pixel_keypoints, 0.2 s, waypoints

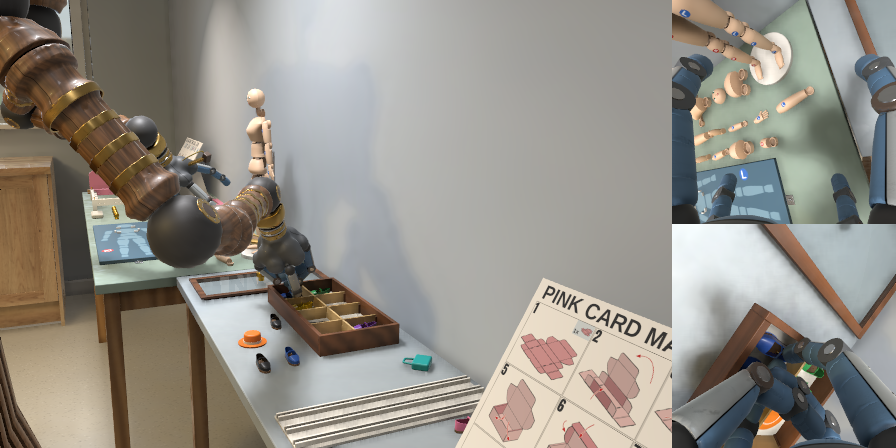R -100 159 1500, 21 78 60, 91 -37 17, 0, tips 0 35 114, 12 0 176, 0 -8 139, -10 1 174. L -386 -46 1762, 38 66 64, 70 24 -67, 195, tips 0 110 179, 110 0 179, 0 -110 179, -110 0 179. Base. Camera 500, 0 -98 -21

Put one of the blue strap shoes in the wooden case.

R445542501t500500506i493500499m501492488r491500503 L340429500385488500343462500 B500500500
